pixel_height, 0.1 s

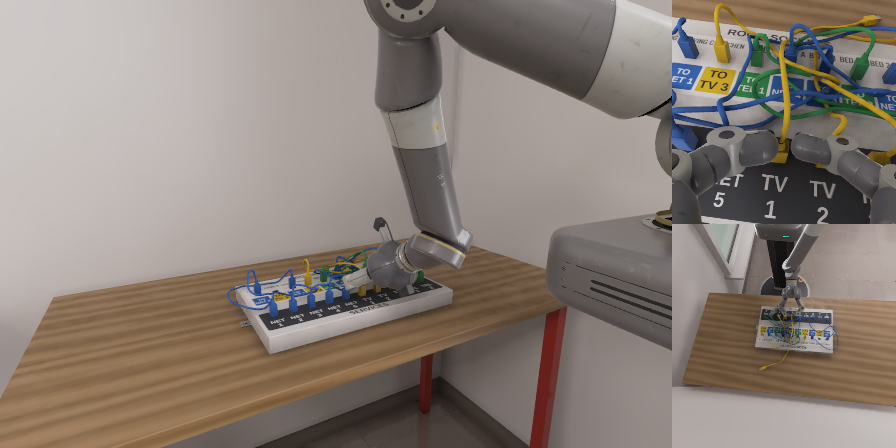R 59 331 820, -44 54 72, 85 -2 53, 9, tips 0 -16 158, 30 125 157, 0 16 161, -30 123 158. Base. Camera 404, 0 23 97, 100 1 0

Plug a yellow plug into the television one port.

R360280068501495500491t500508495i500493506m500482490r500495504 B500500500
